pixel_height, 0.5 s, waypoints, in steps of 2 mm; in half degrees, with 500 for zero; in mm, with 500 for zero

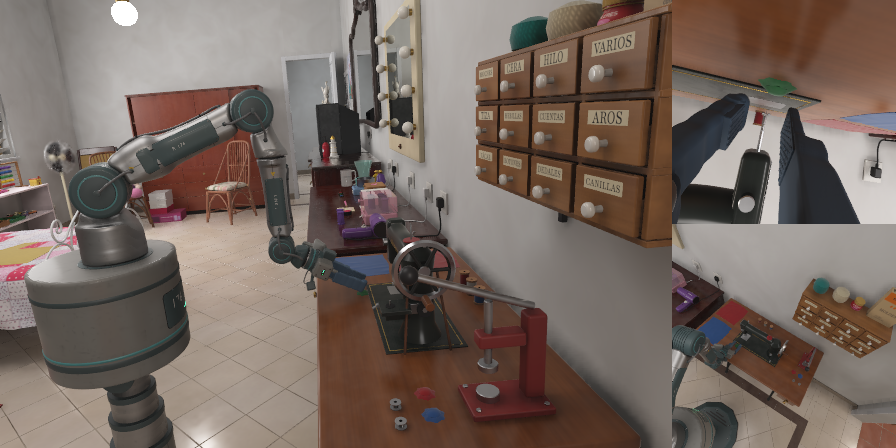R 34 480 1220, 87 49 11, -9 -7 99, 36. Camera 1278, -2 25 97, 100 8 0

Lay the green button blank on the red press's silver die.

R361284390501500499500
